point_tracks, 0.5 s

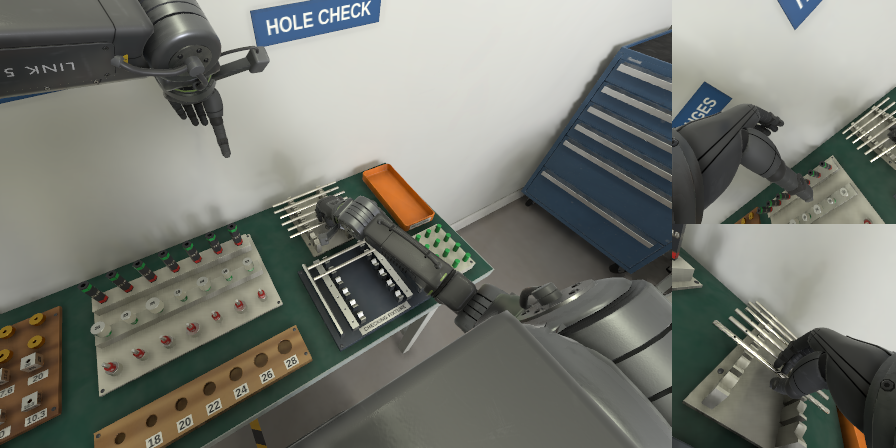R -28 -6 784, -12 45 89, -48 -81 35, 13, tips 13 27 105, 20 52 106, 5 52 105, -8 34 55, -18 33 50. L -188 -143 467, 0 62 78, 48 69 -54, 81, tips 13 10 103, 18 -89 104, 3 -90 105, -11 -90 102, -24 -88 86. Base. Head -29 52. Camera 1476, 0 -62 -79
0: (328.7, 196.8, 0.678)
1: (327.2, 225.8, 0.779)
2: (321.5, 215.8, 0.790)
3: (0.013, 0.027, 0.105)
4: (0.020, 0.052, 0.106)
5: (0.005, 0.052, 0.105)
6: (-0.008, 0.034, 0.055)
7: (-0.018, 0.033, 0.050)
10: (185.9, 50.2, 0.373)
11: (224.7, 150.1, 0.439)
12: (208.0, 116.6, 0.494)
13: (0.013, 0.010, 0.103)
14: (0.018, -0.089, 0.104)
15: (0.003, -0.090, 0.105)
16: (-0.011, -0.090, 0.102)
17: (-0.024, -0.088, 0.086)
base: (0.000, 0.000, 0.000)
head: (-0.499, 0.901)

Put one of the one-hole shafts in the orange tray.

0: (328.6, 196.9, 0.678)
1: (326.0, 223.9, 0.781)
2: (322.5, 217.8, 0.788)
3: (0.013, 0.035, 0.104)
4: (0.020, 0.045, 0.105)
5: (0.005, 0.046, 0.105)
6: (-0.008, 0.034, 0.054)
7: (-0.017, 0.033, 0.049)
10: (185.9, 50.2, 0.373)
11: (224.6, 150.1, 0.439)
12: (208.0, 116.6, 0.494)
